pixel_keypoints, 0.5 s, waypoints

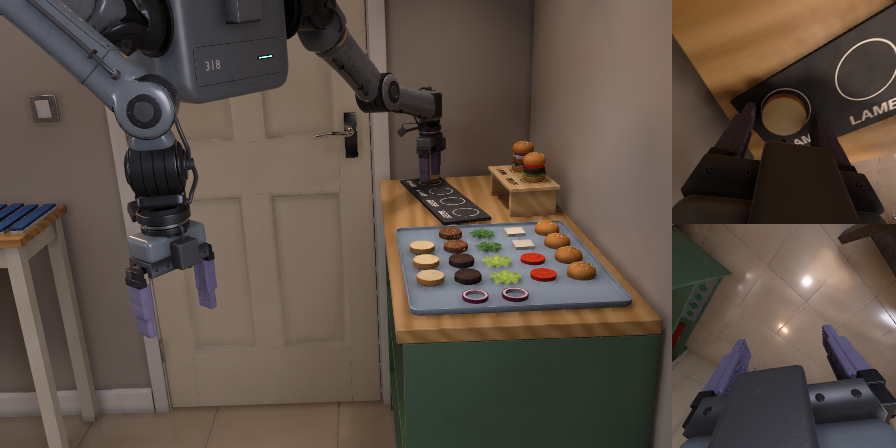R -219 123 957, 6 94 33, -64 28 -71, 94. L 291 -155 2126, 6 94 33, -51 31 -80, 70. Base. Camera 1460, -6 -94 -33

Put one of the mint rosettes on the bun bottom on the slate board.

R331509500 L602359461596424461608413462 B500500500
